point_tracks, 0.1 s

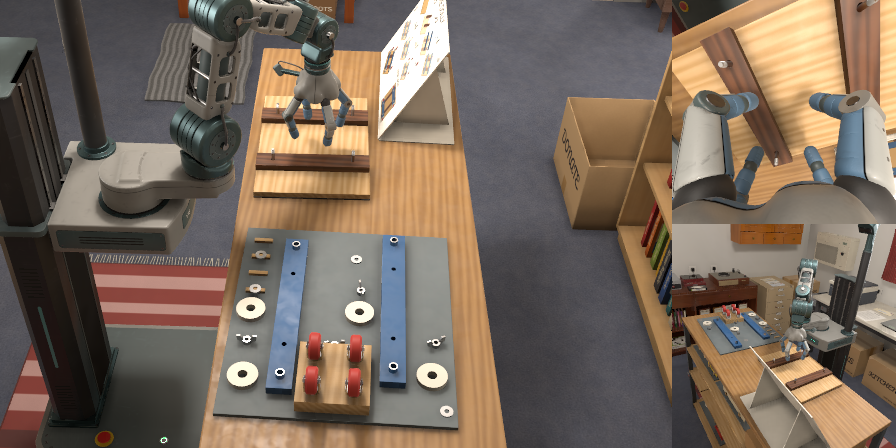R -44 -232 2075, -1 74 67, 91 -27 31, 94, tips 0 -57 158, 56 0 157, 0 56 158, -56 0 157. Base. Camera 1308, 2 -75 -67
0: (316.5, 82.5, 1.994)
1: (294.3, 131.0, 2.057)
2: (338.4, 119.8, 2.092)
3: (0.000, -0.057, 0.158)
4: (0.056, 0.000, 0.157)
5: (0.000, 0.056, 0.158)
6: (-0.056, 0.000, 0.157)
base: (0.000, 0.000, 0.000)

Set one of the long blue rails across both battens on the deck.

0: (317.4, 98.8, 1.944)
1: (293.0, 145.7, 2.013)
2: (341.0, 138.9, 2.036)
4: (0.057, 0.000, 0.157)
5: (0.000, 0.057, 0.158)
6: (-0.057, 0.000, 0.157)
